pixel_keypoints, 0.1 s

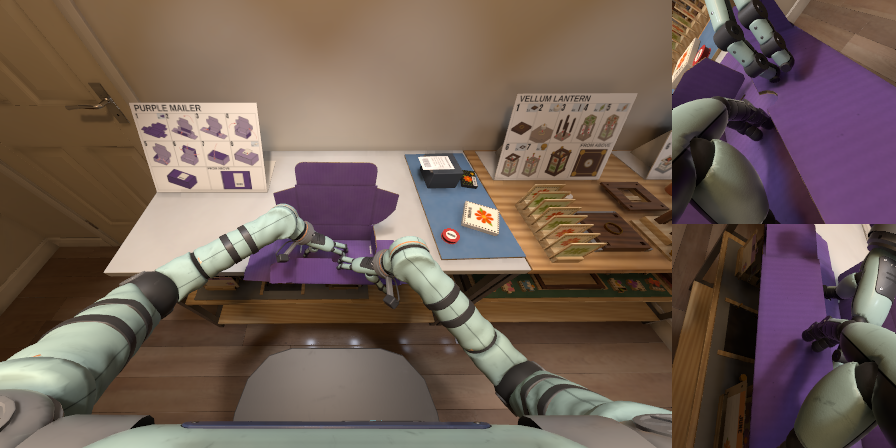R 70 152 605, 7 63 77, -84 -38 39, 81, tips 13 -31 89, 18 110 90, 4 111 91. L -33 99 686, 1 54 84, -100 0 1, 81, tips 11 20 97, 16 -99 98, 1 -99 97. Base. Head 0 49. Camera 1411, 0 -60 -80

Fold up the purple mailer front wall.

R524548525542597512510571519t501500500i500500500m496499504 L487521516472549511504549514t502498501i501502501m502501502 B500500500
